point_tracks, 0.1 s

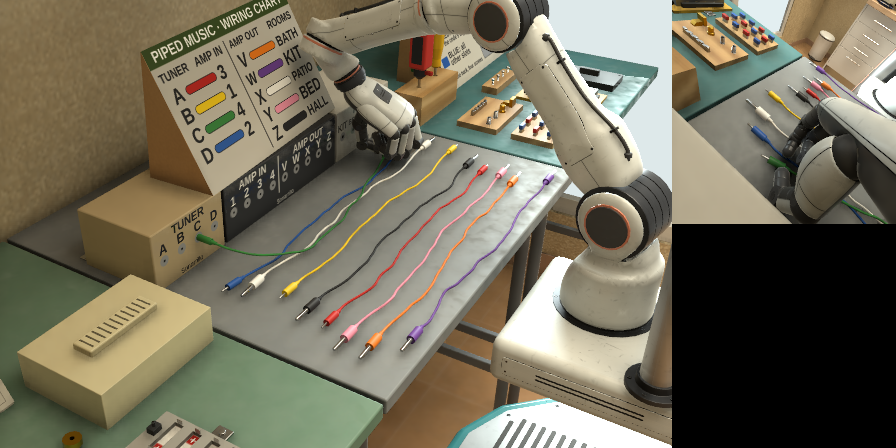R 103 -143 1759, -4 73 68, 96 23 -18, 7, tips 24 47 154, 25 88 157, 9 61 105, -14 57 94, -30 56 84. Base. Camera 800, 0 -85 -52
0: (389.0, 107.8, 1.677)
1: (378.0, 153.5, 1.762)
2: (390.2, 156.1, 1.757)
3: (0.024, 0.047, 0.154)
4: (0.025, 0.088, 0.157)
5: (0.009, 0.061, 0.105)
6: (-0.014, 0.057, 0.094)
7: (-0.030, 0.056, 0.084)
base: (0.000, 0.000, 0.000)

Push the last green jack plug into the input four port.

0: (389.3, 112.2, 1.683)
1: (378.3, 157.4, 1.767)
2: (390.4, 160.1, 1.763)
4: (0.025, 0.087, 0.156)
5: (0.008, 0.062, 0.105)
